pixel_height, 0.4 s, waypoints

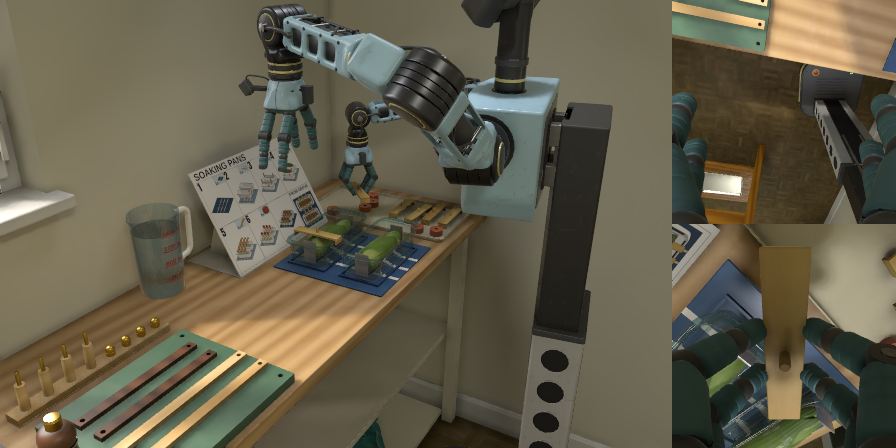R 53 687 1788, 0 100 0, 96 0 29, 21, tips 19 -18 130, 19 19 131, -19 19 131, -19 -19 131. L -90 358 1121, 0 100 0, 38 0 92, 112, tips 19 66 131, 19 -66 131, -19 -66 131, -19 66 131. Base. Camera 824, -1 41 91, 100 2 0

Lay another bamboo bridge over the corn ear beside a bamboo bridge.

R337200136499444501486t500524489i500463479m500464479r500535480 L289151465 B500500500
